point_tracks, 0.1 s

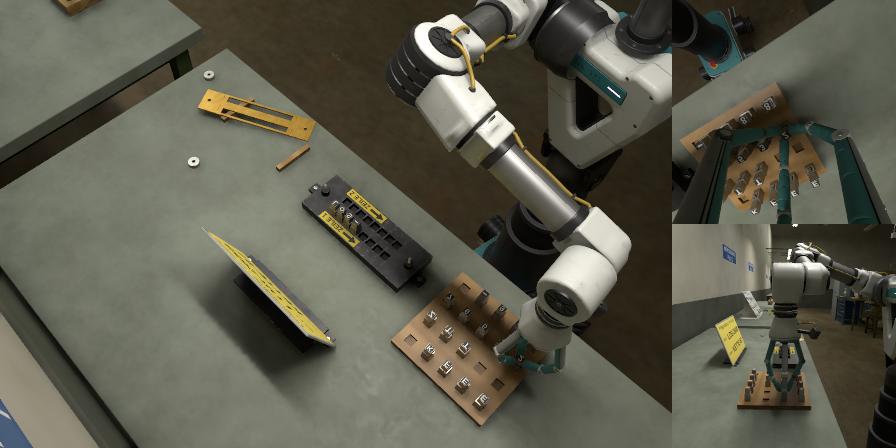R 317 231 1078, 0 52 86, -28 82 -50, 12, tips 0 -11 199, 12 6 199, -11 7 200. Base. Camera 1090, 0 -52 -85
0: (538.0, 331.4, 0.975)
1: (519.8, 348.4, 1.086)
2: (517.3, 365.5, 1.070)
3: (0.000, -0.011, 0.199)
4: (0.012, 0.006, 0.199)
5: (-0.011, 0.007, 0.200)
base: (0.000, 0.000, 0.000)

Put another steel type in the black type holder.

0: (541.7, 325.4, 0.956)
1: (522.3, 346.6, 1.063)
2: (520.8, 357.5, 1.053)
3: (0.000, -0.006, 0.197)
4: (0.003, 0.002, 0.196)
5: (-0.002, 0.000, 0.196)
